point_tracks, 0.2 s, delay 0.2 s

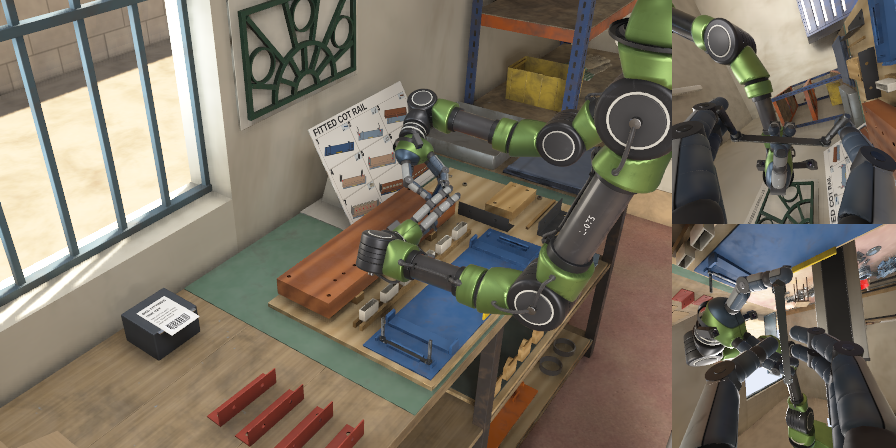R 216 -70 1577, 33 85 -41, 93 -21 30, 13, tips 0 -15 146, 12 15 147, -12 15 147. L 231 -31 1559, 73 -53 43, -17 46 87, 118, tips 0 67 146, 12 -68 147, -12 -68 147. Base. Camera 1033, -2 -84 -54
0: (411.6, 148.3, 1.627)
1: (425.0, 193.1, 1.572)
2: (438.0, 190.2, 1.582)
3: (0.000, -0.015, 0.146)
4: (0.012, 0.015, 0.147)
5: (-0.012, 0.015, 0.147)
10: (402.2, 238.6, 1.507)
11: (430.6, 223.5, 1.619)
12: (449.5, 193.7, 1.499)
13: (0.000, 0.067, 0.146)
14: (0.012, -0.068, 0.147)
15: (-0.012, -0.068, 0.147)
base: (0.000, 0.000, 0.000)

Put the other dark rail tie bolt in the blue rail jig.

0: (411.7, 148.3, 1.627)
1: (412.3, 195.9, 1.563)
2: (450.5, 187.4, 1.592)
3: (0.000, -0.049, 0.146)
4: (0.012, 0.048, 0.147)
5: (-0.012, 0.048, 0.147)
10: (402.2, 238.6, 1.507)
11: (431.6, 222.0, 1.612)
12: (448.5, 195.4, 1.506)
13: (0.000, 0.043, 0.150)
14: (0.012, -0.050, 0.151)
15: (-0.012, -0.048, 0.151)
